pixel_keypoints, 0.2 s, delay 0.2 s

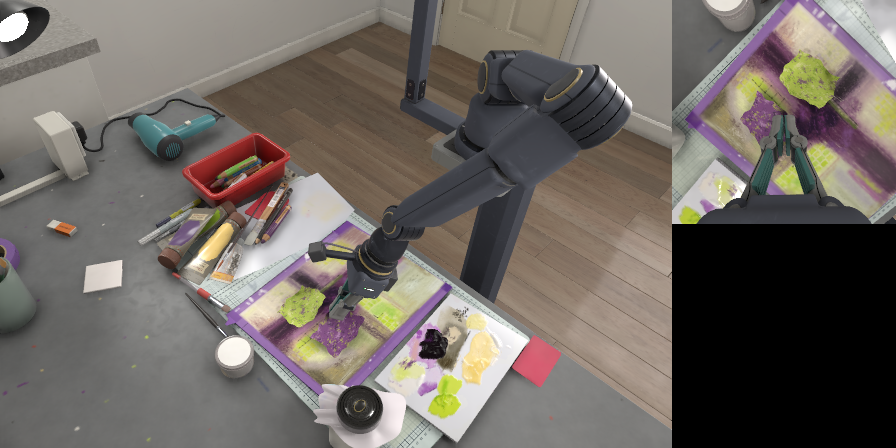R 5 149 925, -41 66 63, -4 -70 71, 1. Camera 1571, 0 -71 -71

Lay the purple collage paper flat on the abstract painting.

R537573524507639525506628521
